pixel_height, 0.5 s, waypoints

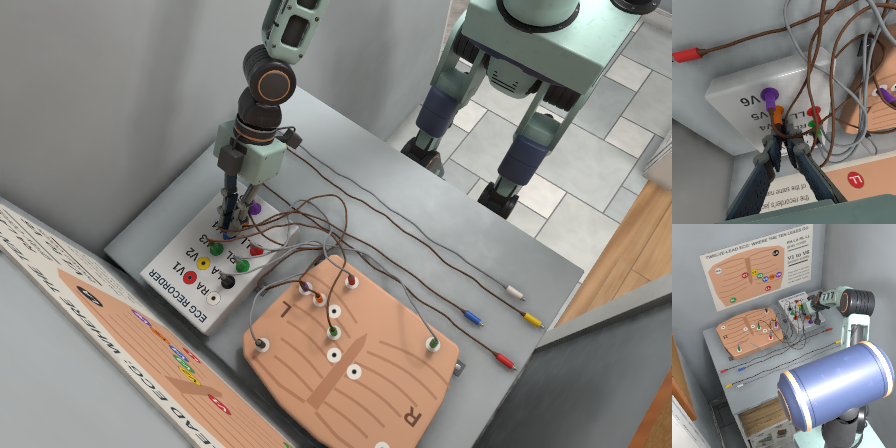R -226 745 322, -37 81 -46, 77 0 -63, 10. Base. Camera 828, -5 92 39, 100 5 0

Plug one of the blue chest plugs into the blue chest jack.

R229217087501500499490 B500500500
